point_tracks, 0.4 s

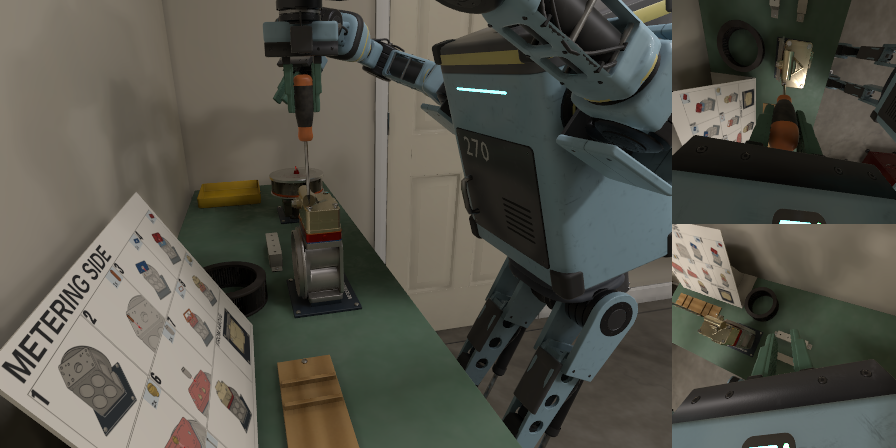R -121 -289 973, -44 88 -16, -70 -23 68, 20. L -52 -194 693, 2 94 35, 99 -6 9, 29. Base. Camera 1276, -3 -94 -35
0: (305.6, 53.1, 0.992)
1: (287.3, 96.7, 0.960)
2: (276.6, 96.1, 0.986)
10: (299.1, 22.3, 0.651)
11: (317.9, 103.2, 0.695)
12: (287.8, 104.1, 0.691)
base: (0.000, 0.000, 0.000)

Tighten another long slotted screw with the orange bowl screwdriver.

0: (305.6, 53.2, 0.992)
1: (287.4, 96.8, 0.960)
2: (276.6, 96.3, 0.986)
10: (299.1, 22.3, 0.652)
11: (308.2, 102.7, 0.707)
12: (297.8, 104.5, 0.682)
